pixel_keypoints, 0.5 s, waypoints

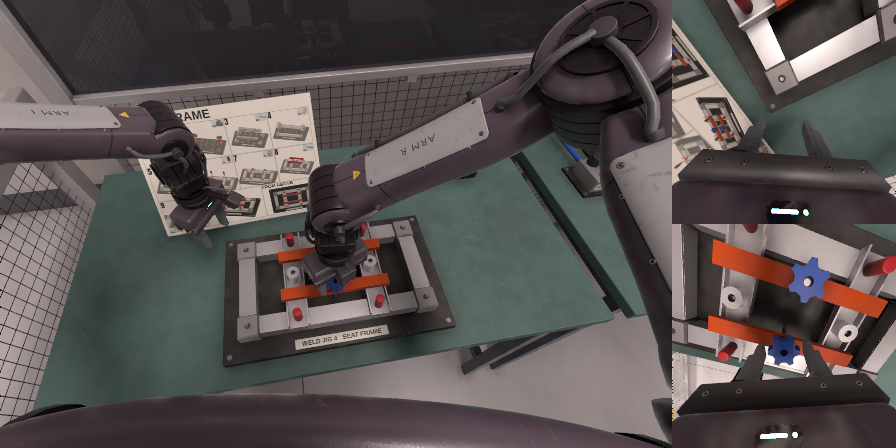R -1 117 666, 0 57 82, 85 -43 30, 53. L -268 17 723, 0 56 83, -37 77 -52, 53. Base. Head 3 56. Camera 709, 0 -56 -83

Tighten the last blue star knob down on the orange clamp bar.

R499540500499609485498560514 L360459499370529499388491500 B500499500
